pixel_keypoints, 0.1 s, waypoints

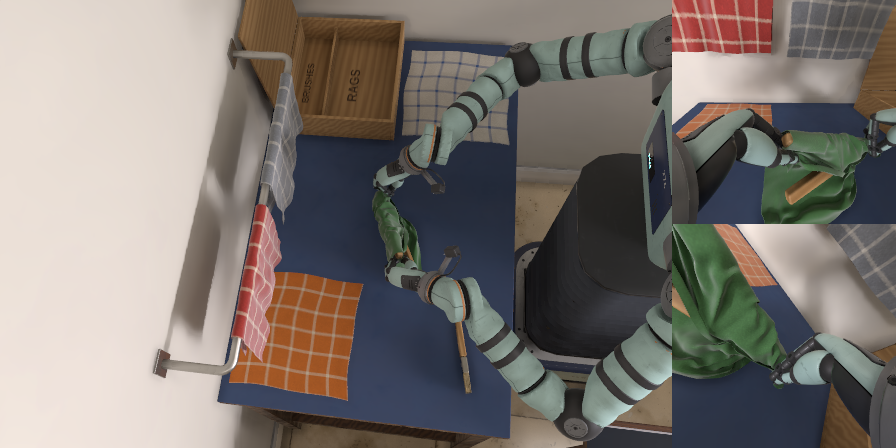R 124 -75 1429, 10 38 92, -99 9 7, 0, tips 10 38 105, 18 36 103, 5 48 109. L 130 71 1315, -3 -42 91, 99 -16 -4, 0, tips 13 -32 106, 18 -43 106, 4 -39 106. Base. Camera 1364, -9 -38 -92

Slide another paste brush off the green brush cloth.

R552413501557448501548450501t505520492i497492495m499486493 L573592512570548511560550511t501483494i499511495m500504498 B500500500
